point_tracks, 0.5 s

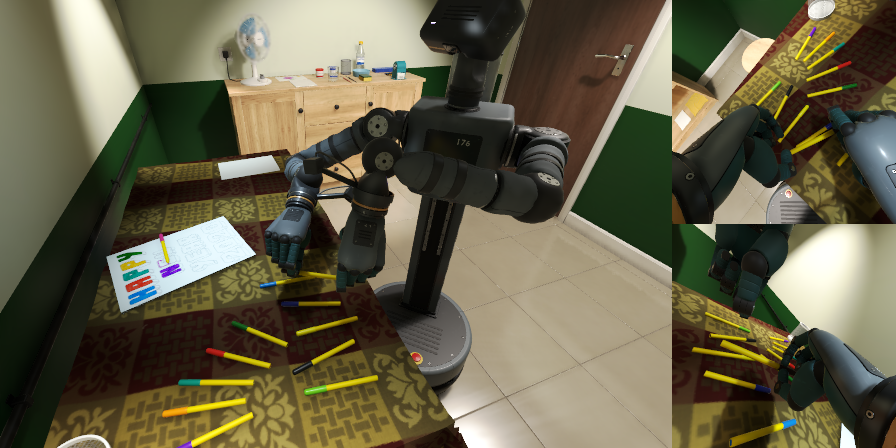R -86 103 616, -11 99 13, -18 11 -98, 0, tips 18 36 106, 20 55 108, 7 45 63, -10 42 56, -22 42 51. L 10 86 583, -18 52 83, 10 -83 54, 11, tips 18 -29 106, 18 -66 108, 6 -43 74, -10 -40 66, -21 -39 60. Camera 1266, 1 -81 -58
0: (296.8, 214.9, 0.601)
1: (292.9, 274.1, 0.626)
2: (289.7, 276.8, 0.606)
3: (0.018, 0.036, 0.106)
4: (0.020, 0.055, 0.108)
5: (0.007, 0.045, 0.063)
6: (-0.010, 0.042, 0.056)
7: (-0.022, 0.042, 0.051)
10: (355.5, 238.2, 0.483)
11: (340.9, 261.9, 0.591)
12: (339.3, 277.0, 0.575)
13: (0.018, -0.029, 0.106)
14: (0.018, -0.066, 0.108)
15: (0.006, -0.043, 0.074)
16: (-0.010, -0.040, 0.066)
17: (-0.021, -0.039, 0.060)

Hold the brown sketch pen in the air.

0: (296.6, 214.9, 0.601)
1: (292.7, 274.0, 0.626)
2: (289.4, 276.9, 0.606)
3: (0.019, 0.045, 0.101)
4: (0.021, 0.045, 0.102)
7: (-0.022, 0.041, 0.052)
10: (348.5, 246.3, 0.506)
11: (335.6, 267.7, 0.614)
12: (333.8, 282.4, 0.598)
13: (0.017, -0.029, 0.106)
16: (-0.010, -0.040, 0.065)
17: (-0.020, -0.039, 0.060)
